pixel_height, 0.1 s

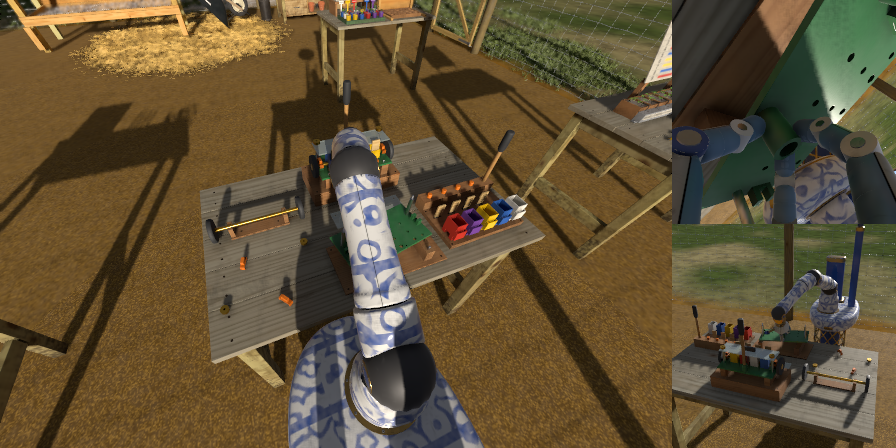R 116 645 566, 29 81 -50, 47 -58 -67, 22, tips 0 -26 146, 15 8 147, -12 8 146. Base. Camera 781, 0 77 64, 100 0 0

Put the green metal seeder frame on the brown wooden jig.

R379216136495514495503t501518493i460481462m540487464 B500500500
